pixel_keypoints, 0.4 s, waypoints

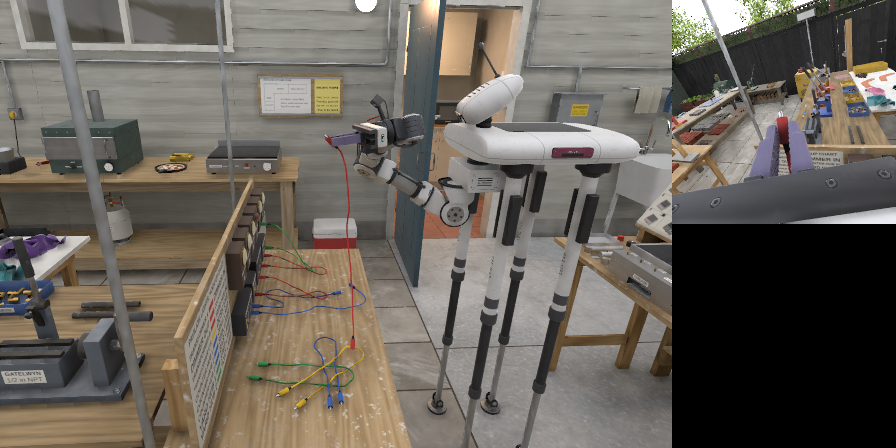R -3 -210 1043, -93 21 -31, -37 -33 87, 13. Base. Camera 889, 1 -93 -37

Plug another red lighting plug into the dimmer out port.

R541354495500362499497361489
